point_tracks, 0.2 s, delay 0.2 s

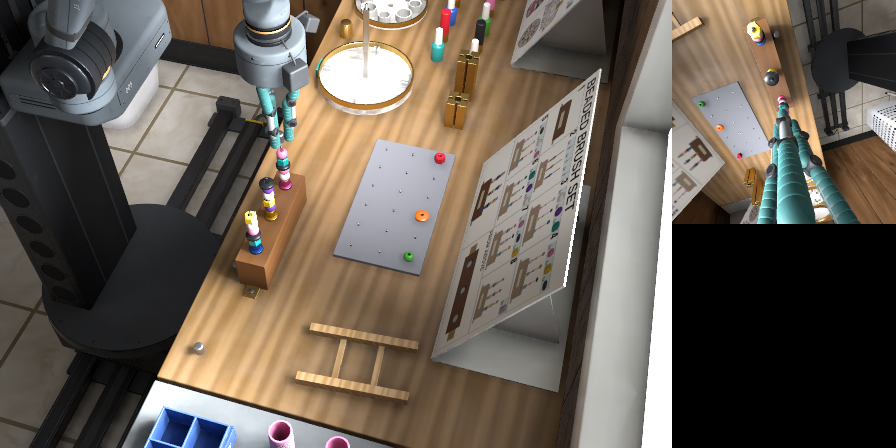R -89 -141 1298, 2 63 78, -99 11 -6, 14. Base. Camera 1122, -2 -62 -78
0: (272.3, 74.7, 1.205)
1: (288.9, 132.2, 1.299)
2: (267.6, 134.3, 1.297)
base: (0.000, 0.000, 0.000)

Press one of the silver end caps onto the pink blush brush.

0: (273.3, 79.3, 1.216)
1: (285.5, 135.8, 1.311)
2: (272.9, 137.1, 1.310)
